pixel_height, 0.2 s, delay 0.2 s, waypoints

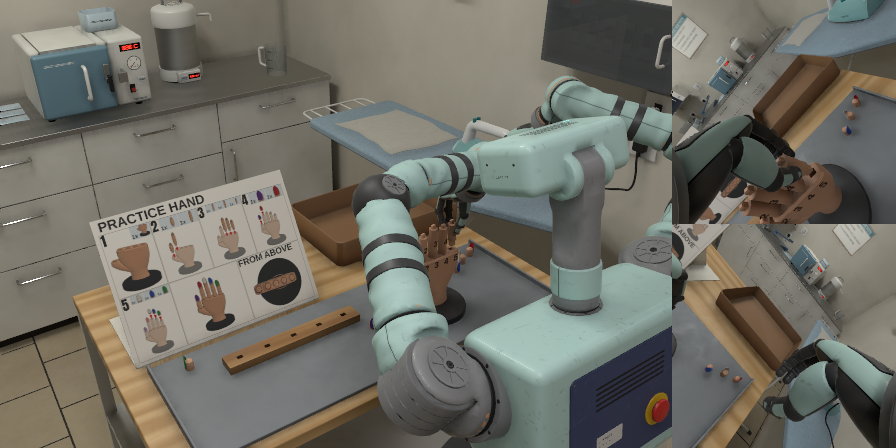R 372 607 1313, 0 100 0, -61 0 79, 28, tips 13 19 104, 18 60 105, 3 60 105. L 223 683 1199, 0 100 1, 52 0 -86, 11, tips 13 -27 104, 17 -50 105, 3 -50 105. Base. Camera 881, -1 49 87, 100 3 0

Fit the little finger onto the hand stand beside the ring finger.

R515167274500500500499t500500500i500500500m500501500 L452227194497500503489t501488496i500507497m501504499 B501499500
